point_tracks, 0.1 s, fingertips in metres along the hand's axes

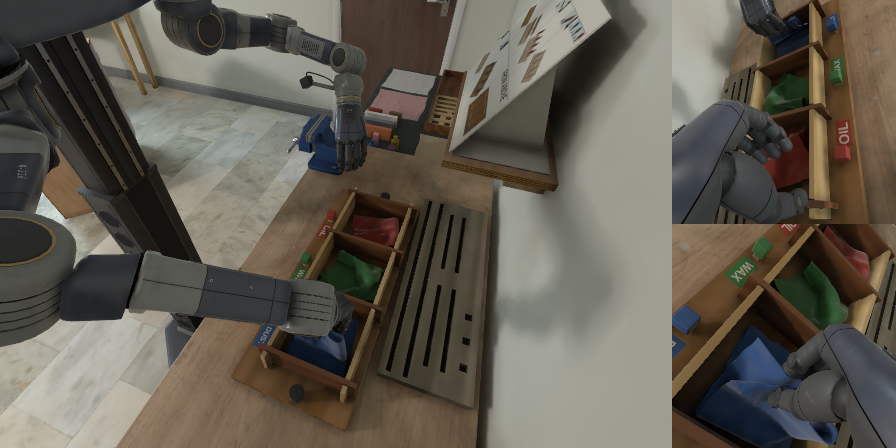R -33 212 654, -7 80 59, 30 -55 78, 0, tips 15 42 126, 24 52 126, 3 49 126, -12 47 122, -28 49 110. L 17 -166 860, -1 67 74, -5 -74 67, 40, tips 15 -19 124, 21 -74 125, 4 -75 125, -13 -75 122, -28 -77 109. Base. Camera 720, 1 -68 -74
0: (321.2, 288.3, 0.583)
1: (316.6, 333.9, 0.646)
2: (320.0, 325.8, 0.662)
3 thumb: (0.015, 0.042, 0.126)
4 index: (0.024, 0.052, 0.126)
5 middle: (0.003, 0.049, 0.126)
6 ring: (-0.012, 0.047, 0.122)
7 little: (-0.028, 0.049, 0.110)
10: (343.1, 117.5, 0.772)
11: (340.9, 152.5, 0.880)
12: (342.5, 166.4, 0.840)
13 thumb: (0.015, -0.019, 0.124)
14 index: (0.021, -0.074, 0.125)
15 middle: (0.004, -0.075, 0.125)
16 ring: (-0.013, -0.075, 0.122)
17 little: (-0.028, -0.077, 0.109)
base: (0.000, 0.000, 0.000)

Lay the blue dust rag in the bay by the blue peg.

0: (323.4, 284.7, 0.594)
1: (318.3, 331.0, 0.655)
2: (321.6, 323.2, 0.671)
3 thumb: (0.017, 0.065, 0.116)
4 index: (0.020, 0.036, 0.119)
5 middle: (0.005, 0.042, 0.123)
7 little: (-0.027, 0.050, 0.110)
10: (343.1, 117.5, 0.772)
11: (340.9, 152.5, 0.880)
12: (342.5, 166.5, 0.840)
13 thumb: (0.015, -0.020, 0.124)
16 ring: (-0.013, -0.076, 0.122)
17 little: (-0.028, -0.078, 0.109)
